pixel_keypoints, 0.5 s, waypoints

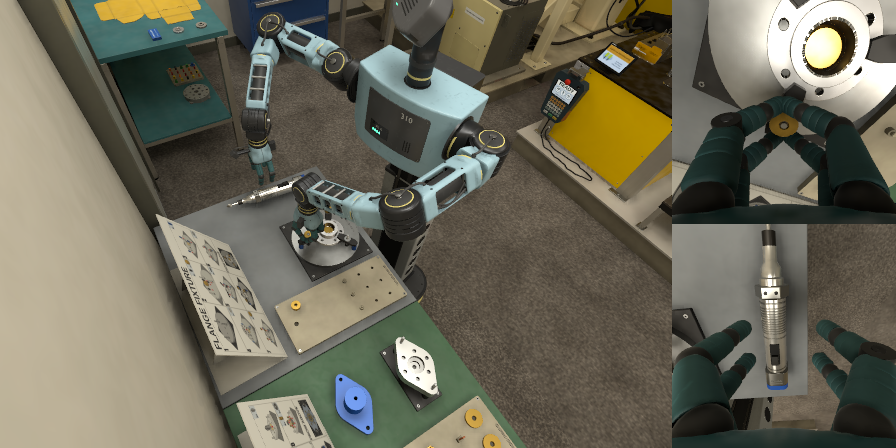R -247 -173 1323, -5 59 81, -43 -74 51, 59, tips 19 -38 131, 19 38 131, -19 37 131, -19 -38 131. L -87 33 1230, -5 59 81, 86 44 -26, 0, tips 19 3 129, 19 -5 130, -19 -7 131, -19 6 130. Base. Camera 1079, 5 -59 -81

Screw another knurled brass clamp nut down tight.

R422382500431436498422409502t500500499i500501500m500501500r500499500 L471479500478512505466516494t499514503i500486501m500490501r500509501 B500500500
